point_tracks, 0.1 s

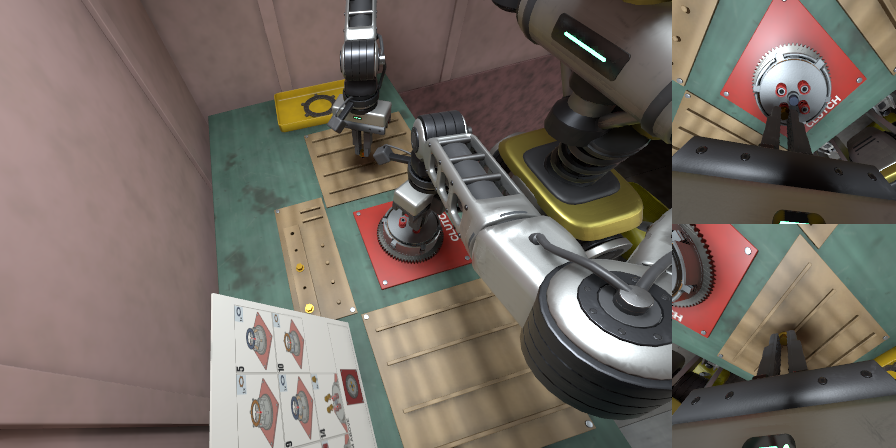R 62 -172 711, 10 54 84, -92 -27 28, 11. L 159 -7 594, 9 54 84, 75 -59 30, 11. Base. Camera 599, -9 -54 -84
0: (360.4, 103.4, 0.610)
1: (368.2, 149.6, 0.706)
2: (355.6, 147.0, 0.715)
10: (427.3, 178.3, 0.493)
11: (422.8, 214.7, 0.598)
12: (412.1, 224.1, 0.589)
base: (0.000, 0.000, 0.000)

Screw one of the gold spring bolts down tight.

0: (360.4, 103.4, 0.610)
1: (366.0, 149.1, 0.708)
2: (357.7, 147.4, 0.714)
10: (427.2, 178.1, 0.493)
11: (421.0, 216.4, 0.597)
12: (414.0, 222.4, 0.591)
